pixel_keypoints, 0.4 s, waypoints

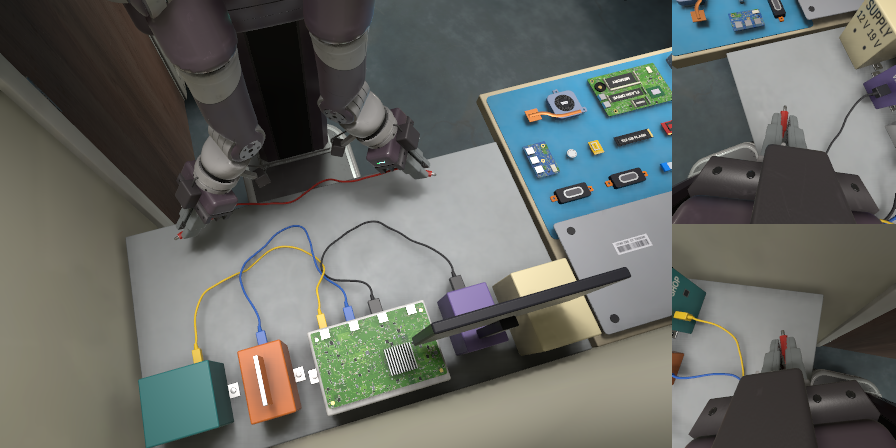R -260 5 775, -52 61 60, -58 -76 28, 10. L 154 -102 811, 64 40 66, -23 91 -33, 10. Base. Camera 813, -1 -35 -94

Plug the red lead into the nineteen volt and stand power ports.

R450419495441513486431505480 L593361488615443479621431473 B500500500
